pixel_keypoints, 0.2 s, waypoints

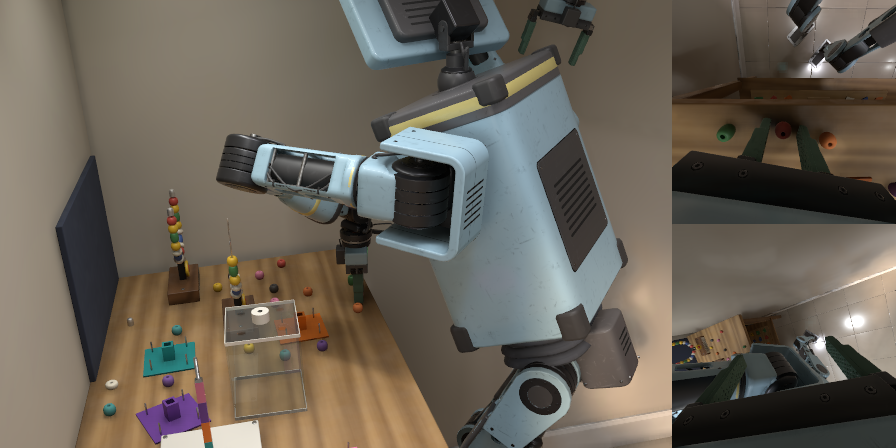R 470 -377 1614, -23 82 53, 97 18 16, 110. L 51 153 1626, 6 93 37, -4 37 -93, 37. Base. Camera 765, -6 -93 -37

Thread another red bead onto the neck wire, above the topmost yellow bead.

R731167500682237500736254501 L519527499522604511522597490 B500500500
